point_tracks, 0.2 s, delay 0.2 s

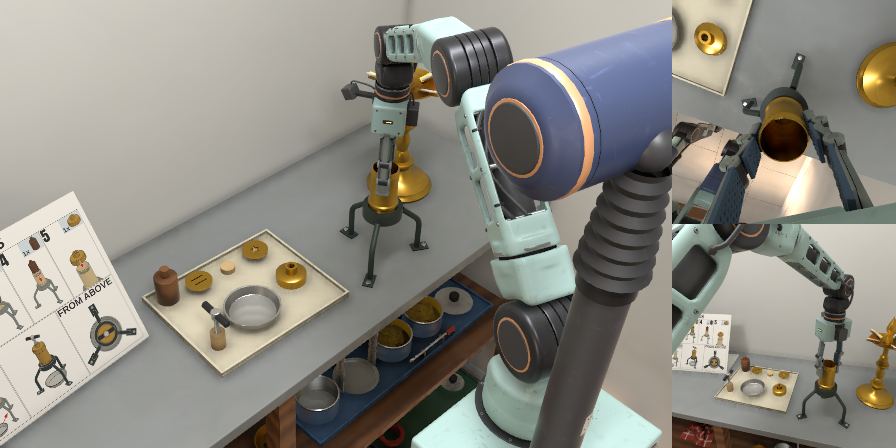R 94 -92 1604, -3 77 63, 16 -62 77, 53. Base. Camera 1145, 2 -77 -64
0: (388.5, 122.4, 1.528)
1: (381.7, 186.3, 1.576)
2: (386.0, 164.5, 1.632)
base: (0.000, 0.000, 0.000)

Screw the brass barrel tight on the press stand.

0: (388.2, 123.1, 1.528)
1: (370.3, 180.2, 1.592)
2: (397.3, 171.8, 1.616)
